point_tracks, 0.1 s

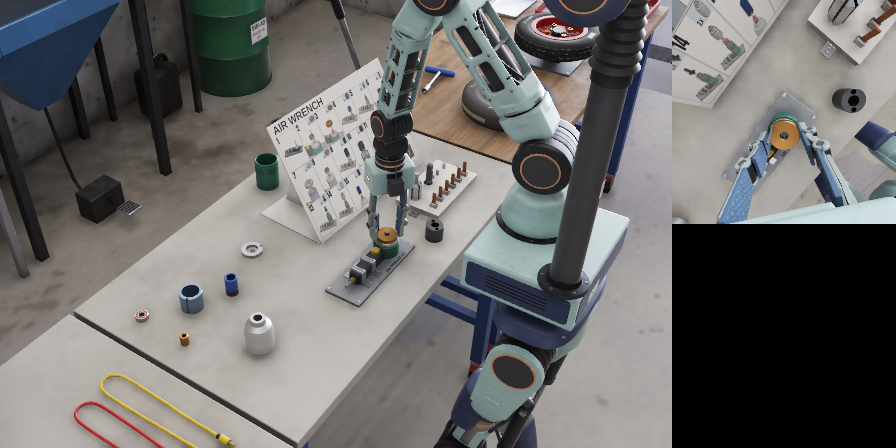R 114 11 1786, 1 77 63, 96 -19 22, 48. Base. Camera 2029, -1 -78 -63
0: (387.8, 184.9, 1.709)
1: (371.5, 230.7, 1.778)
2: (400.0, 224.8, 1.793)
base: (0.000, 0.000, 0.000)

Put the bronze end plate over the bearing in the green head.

0: (387.7, 185.3, 1.710)
1: (368.9, 231.6, 1.777)
2: (402.6, 224.6, 1.795)
